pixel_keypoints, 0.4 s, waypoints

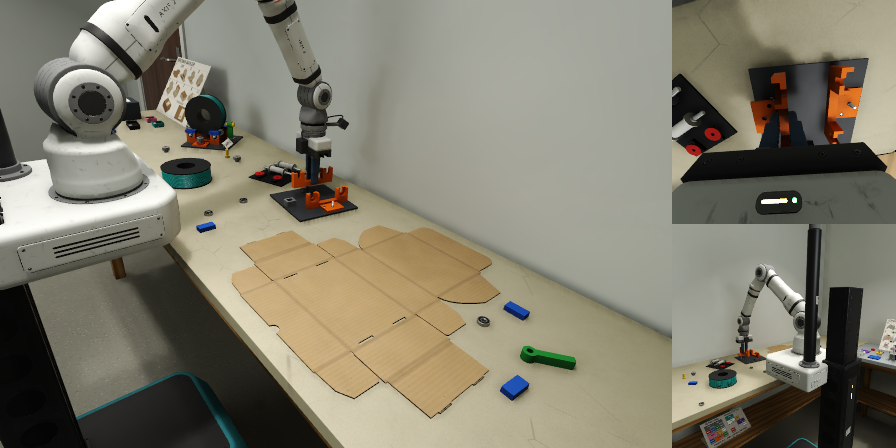R -65 -129 1146, -5 89 46, 54 41 -73, 13. Base. Camera 1294, 5 -89 -46

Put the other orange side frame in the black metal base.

R477370503474431499478435507 B500500500
